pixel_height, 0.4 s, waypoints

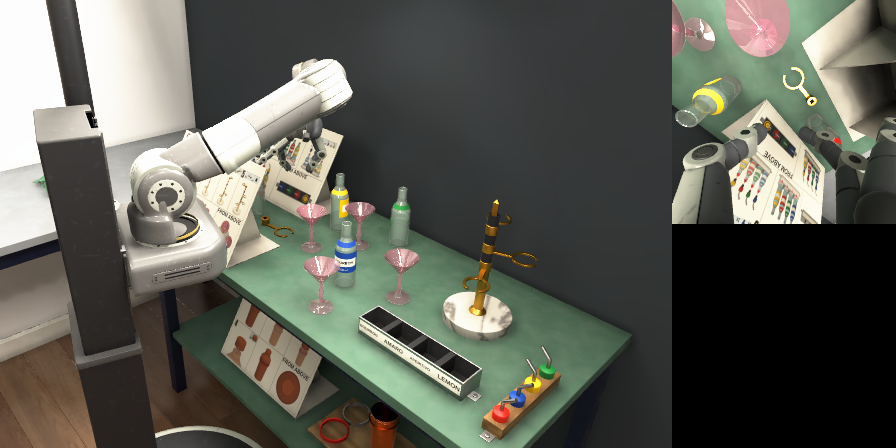R -95 666 1635, -12 99 10, -99 -11 -9, 42, tips 0 -35 175, 30 125 157, 0 31 178, -30 123 159. Base. Camera 879, 1 47 88, 100 -3 0

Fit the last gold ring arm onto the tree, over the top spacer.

R270186122499457502501t500501500i500501499m500501500r500503497 B500500500
